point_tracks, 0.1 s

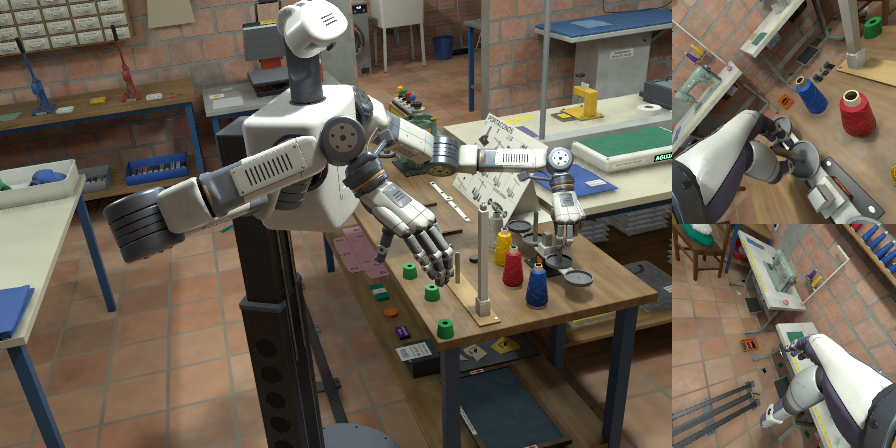R 120 63 988, 9 90 44, 82 18 -54, 96, tips 15 -12 123, 21 106 124, 4 106 125, -13 107 122, -28 104 102. L 613 51 1721, 10 89 44, 4 -44 90, 15, tips 15 -31 124, 25 -61 127, 5 -61 125, -10 -43 57, -22 -41 51. Base. Camera 976, -10 -89 -44
0: (408.4, 192.8, 0.936)
1: (380.0, 255.3, 1.020)
2: (445.6, 271.0, 0.957)
3: (0.015, -0.012, 0.123)
4: (0.021, 0.106, 0.124)
5: (0.004, 0.106, 0.125)
6: (-0.013, 0.107, 0.122)
7: (-0.028, 0.104, 0.102)
10: (561.9, 201.7, 1.668)
11: (557.7, 238.6, 1.736)
12: (561.3, 244.7, 1.705)
13: (0.015, -0.031, 0.124)
14: (0.025, -0.061, 0.127)
15: (0.005, -0.061, 0.125)
16: (-0.010, -0.043, 0.057)
17: (-0.022, -0.041, 0.051)
base: (0.000, 0.000, 0.000)

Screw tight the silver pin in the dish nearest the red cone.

0: (407.9, 192.2, 0.937)
1: (379.6, 254.8, 1.020)
2: (445.2, 270.4, 0.957)
10: (561.4, 201.6, 1.668)
11: (553.7, 238.8, 1.737)
12: (564.3, 244.2, 1.705)
13: (0.015, -0.029, 0.124)
14: (0.024, -0.063, 0.125)
15: (0.006, -0.062, 0.125)
16: (-0.010, -0.040, 0.061)
17: (-0.021, -0.040, 0.056)
